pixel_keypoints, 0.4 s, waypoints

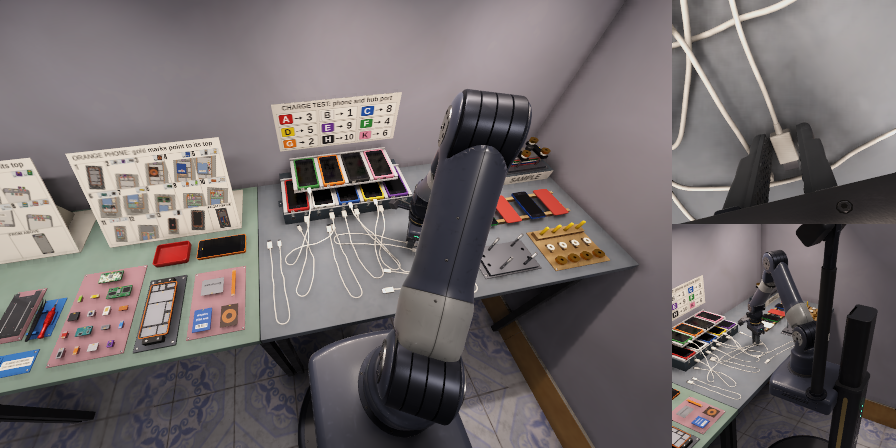R 243 59 870, -1 62 79, 27 -76 59, 23. Base. Head -11 52. Camera 735, 0 -61 -79

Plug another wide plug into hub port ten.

R582490500572528507573522491 B500500500 E500500
